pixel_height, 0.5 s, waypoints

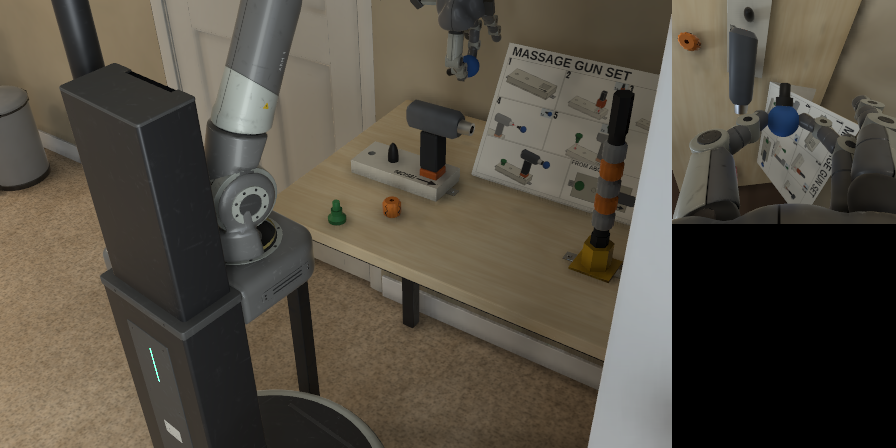R 226 705 1517, 14 97 20, 45 -24 86, 38, tips 0 -32 175, 30 97 176, 0 29 177, -30 99 175. Base. Camera 992, -4 59 81, 100 6 0

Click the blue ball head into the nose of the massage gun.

R502098239538498522485t500521493i500500500m500468488r500500500 B500500500
